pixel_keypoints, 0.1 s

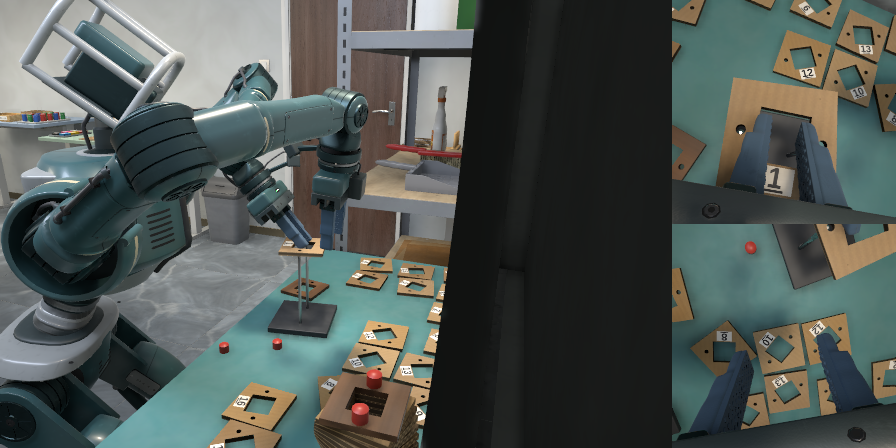R -6 17 799, -8 89 45, 28 -42 86, 50. L -65 31 932, 62 78 14, -18 30 -94, 20. Base. Camera 1281, 1 -95 -31

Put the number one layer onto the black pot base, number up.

R513429509502530539510516497 L427460505462537501468524508 B500500500
